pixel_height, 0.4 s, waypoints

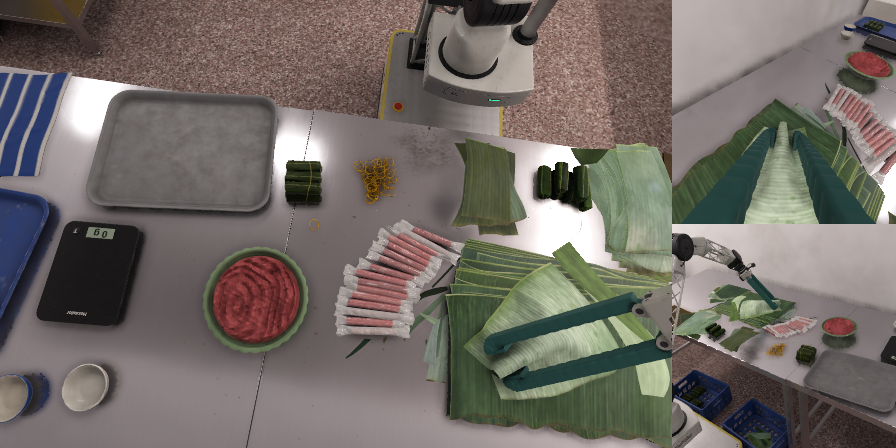R 364 749 -47, -51 82 -26, -46 0 89, 44. Camera 789, 2 95 31, 100 -2 0

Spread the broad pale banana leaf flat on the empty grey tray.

R507360041500500500490
